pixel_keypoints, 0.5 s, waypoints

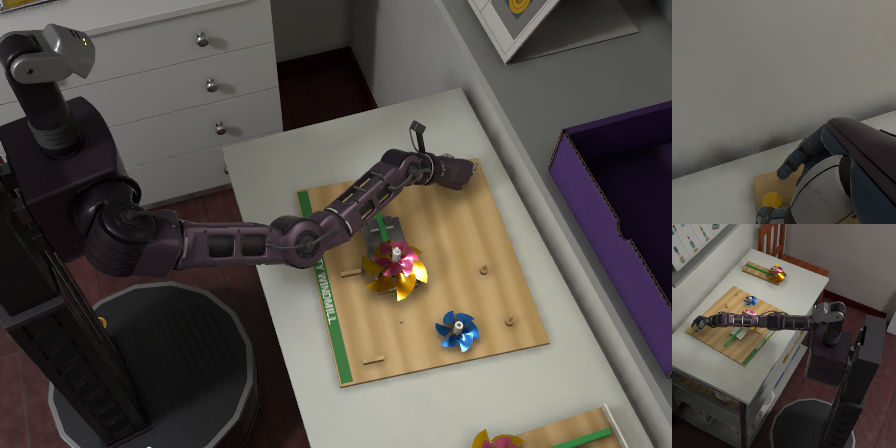R 261 -131 1635, 25 -22 94, 94 28 -19, 17, tips 13 19 104, 13 60 106, 5 37 62, -9 34 56, -18 33 50. Base. Camera 1358, -1 -53 -85

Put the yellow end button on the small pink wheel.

R615426513613408512630415512t500500500i500500500m500500500r500500499l500500500 B500500500
